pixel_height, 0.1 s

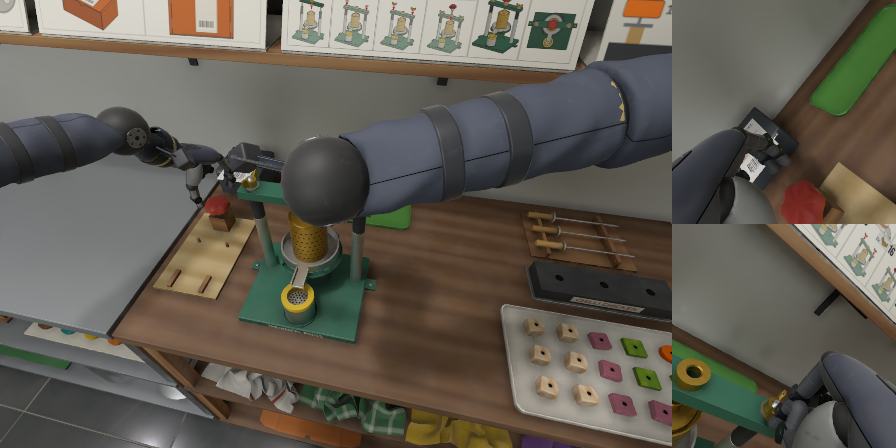R 37 323 355, 11 96 27, 37 -29 88, 0, tips 21 43 80, 20 42 123, 6 43 75, -10 40 66, -22 39 60. L -266 457 529, -1 100 1, -52 0 -85, 66, tips 15 -7 125, 23 -87 126, 6 -87 125, -10 -40 66, -21 -39 59. Base. Camera 573, -1 73 69, 100 1 0

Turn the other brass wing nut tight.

R351197250500498500501t500501500i499497498m500500500r500500501l500500500 L212192113500500499501t500500500i500500500m500500500r500501500l500500500 B500500500
